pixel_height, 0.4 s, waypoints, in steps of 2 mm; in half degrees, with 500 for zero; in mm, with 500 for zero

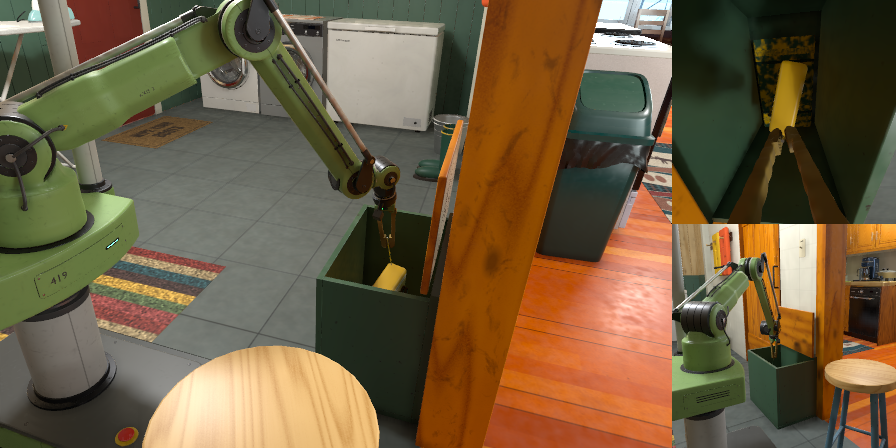R 185 716 1255, 16 97 18, -98 13 16, 3. Camera 1141, 1 46 89, 100 -3 0

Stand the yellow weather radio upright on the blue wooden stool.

R387237220500500500497
